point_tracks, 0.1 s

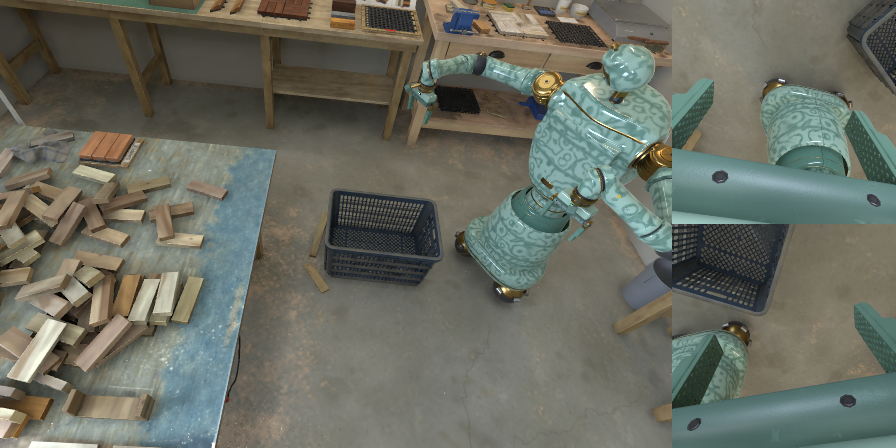R 368 -496 1632, -10 61 78, -46 -72 51, 110. L 743 1 1213, -10 62 78, -49 -71 51, 110. Base. Camera 1788, 10 -62 -78
0: (424.4, 88.7, 1.538)
1: (425.2, 121.2, 1.598)
2: (408.5, 104.8, 1.665)
10: (579.2, 199.3, 1.120)
11: (541.8, 209.9, 1.246)
12: (572.8, 237.6, 1.180)
base: (0.000, 0.000, 0.000)

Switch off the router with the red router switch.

0: (424.4, 88.7, 1.538)
1: (425.1, 121.2, 1.599)
2: (408.5, 104.8, 1.665)
10: (579.3, 199.2, 1.120)
11: (541.9, 209.9, 1.246)
12: (572.9, 237.5, 1.180)
base: (0.024, 0.032, -0.017)
